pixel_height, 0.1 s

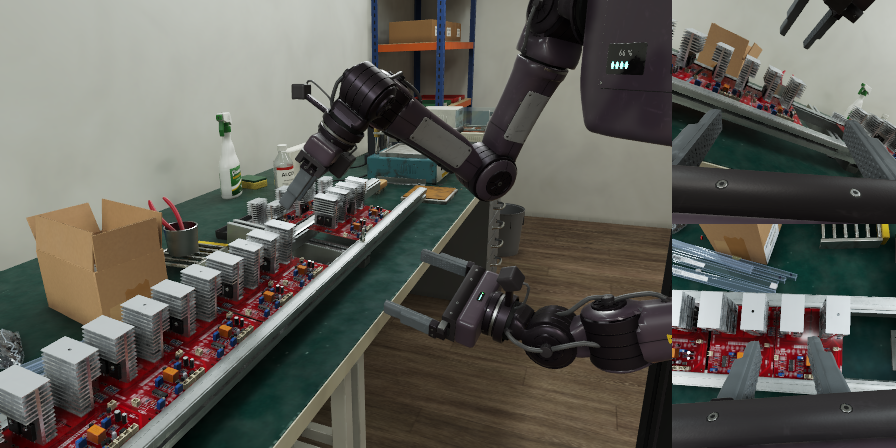R -78 218 830, -59 79 17, 28 0 96, 42. L 101 331 726, -83 -17 53, 55 -34 76, 110. Camera 428, -1 31 95, 100 4 0

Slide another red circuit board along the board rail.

done
